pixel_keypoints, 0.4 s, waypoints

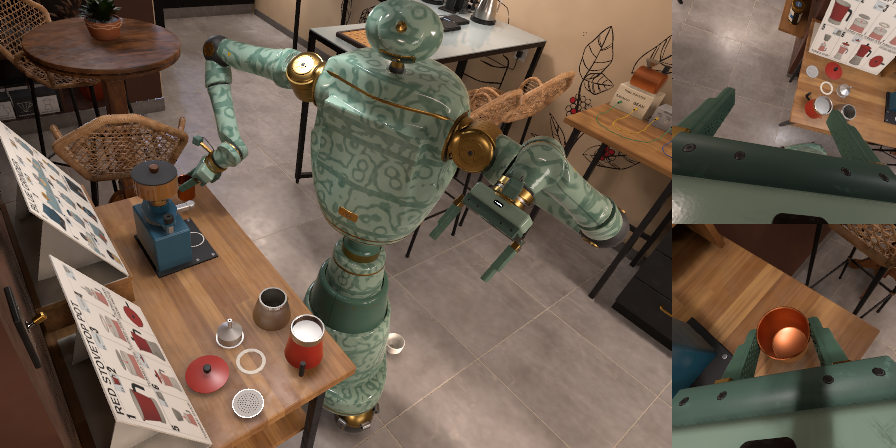R -478 -135 1496, -81 40 43, 8 -65 76, 57. L 224 53 838, -62 77 13, -63 -59 51, 110. Base. Camera 1005, 14 -76 -63

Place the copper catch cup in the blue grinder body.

R383428467355471457355452452 L668465500 B500500500
